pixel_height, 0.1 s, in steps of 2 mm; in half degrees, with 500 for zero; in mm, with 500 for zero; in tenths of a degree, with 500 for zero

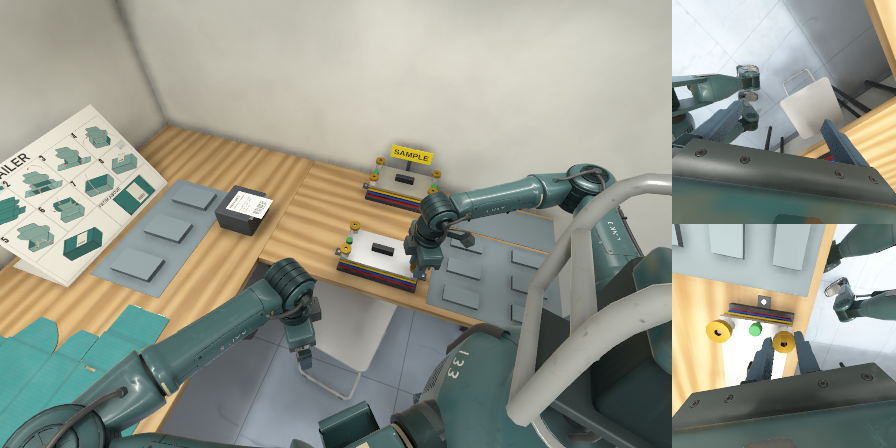R 216 706 442, 0 100 -1, 7 -1 -100, 29. L -60 656 250, 0 100 0, -30 0 95, 110. Base. Camera 1654, 2 77 63, 100 -2 0

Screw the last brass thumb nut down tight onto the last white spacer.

R415266473499555499494 L298334499 B500500500
